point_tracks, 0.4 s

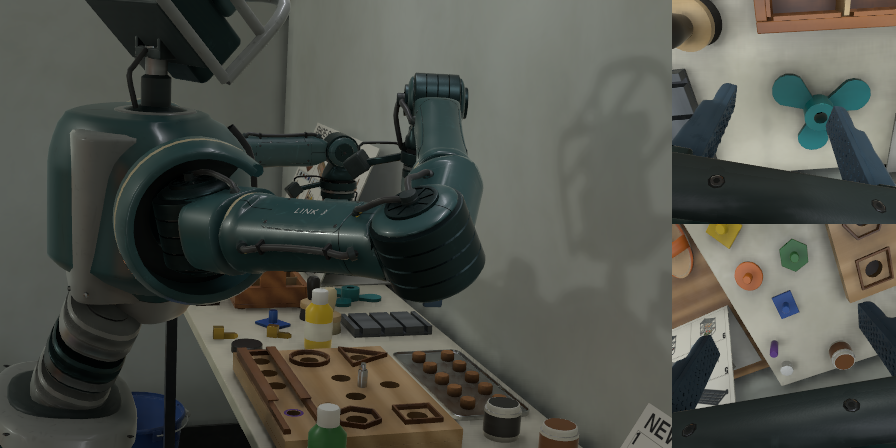R 101 66 1238, -5 98 22, -10 -22 97, 110. L -4 67 2021, -5 98 20, 4 -20 98, 72. Base. Camera 574, 5 -98 -21
0: (429.0, 178.3, 1.212)
1: (432.5, 296.3, 1.175)
2: (412.1, 265.7, 1.301)
10: (336.3, 196.1, 1.997)
11: (334.0, 252.9, 2.066)
12: (331.7, 264.2, 1.976)
base: (0.000, 0.000, 0.000)

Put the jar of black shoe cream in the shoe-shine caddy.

0: (468.7, 193.8, 1.128)
1: (470.5, 321.2, 1.091)
2: (451.9, 286.4, 1.218)
10: (364.5, 205.7, 1.910)
11: (364.9, 265.1, 1.979)
12: (356.6, 276.8, 1.890)
